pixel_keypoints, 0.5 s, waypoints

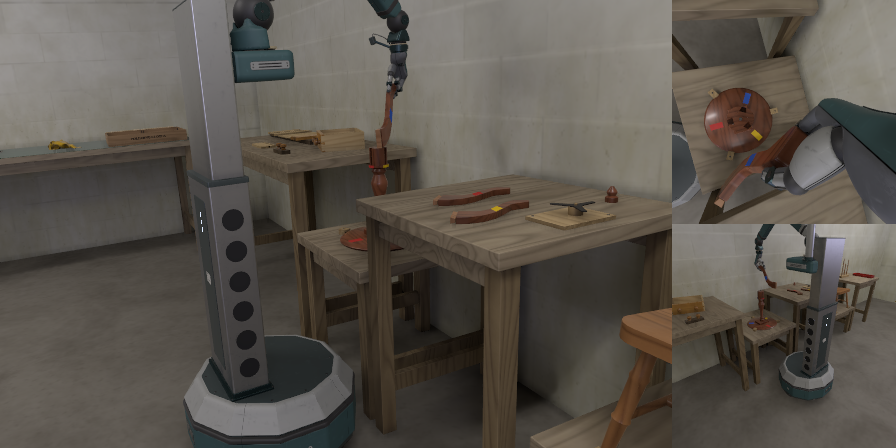R 195 -457 1861, -26 92 -27, 46 37 80, 14, tips 17 25 124, 15 62 125, 7 45 63. Base. Camera 1154, -6 -96 -26

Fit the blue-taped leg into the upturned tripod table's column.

R542265605540299602540304596t501520494i503479492m500500500
